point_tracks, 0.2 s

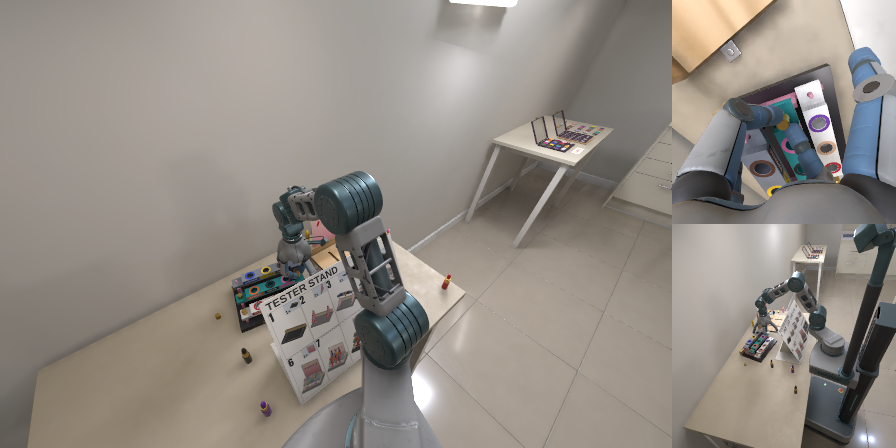R -133 166 851, 0 78 63, -64 48 -60, 10, tips 0 -14 156, 97 0 156, 0 15 157, -97 0 156. Base. Camera 759, 0 -78 -63
0: (293.1, 245.9, 0.776)
1: (300.0, 268.2, 0.860)
2: (293.6, 273.4, 0.842)
3: (0.000, -0.014, 0.156)
4: (0.097, 0.000, 0.156)
5: (0.000, 0.015, 0.157)
6: (-0.097, 0.000, 0.156)
base: (0.000, 0.000, 0.000)

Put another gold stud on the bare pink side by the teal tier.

0: (293.3, 246.8, 0.778)
1: (299.0, 269.8, 0.860)
2: (294.8, 273.3, 0.848)
3: (0.000, -0.004, 0.151)
5: (0.000, -0.002, 0.147)
6: (-0.098, 0.000, 0.156)
